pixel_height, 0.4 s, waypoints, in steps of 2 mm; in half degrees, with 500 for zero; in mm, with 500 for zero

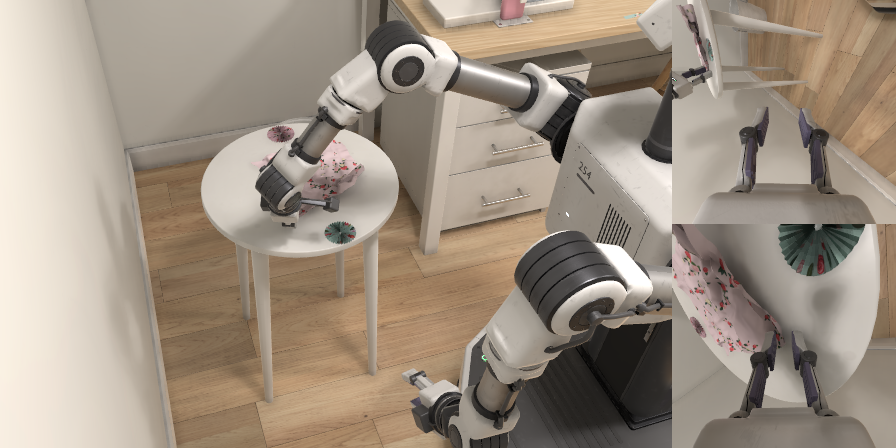R -94 1018 1076, 3 85 53, -6 53 -85, 20. L 139 1040 667, -30 62 72, 32 78 -54, 40. Camera 1662, 0 70 72, 100 0 0

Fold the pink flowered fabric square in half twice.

R289210334500500500500 L415389311500500500501
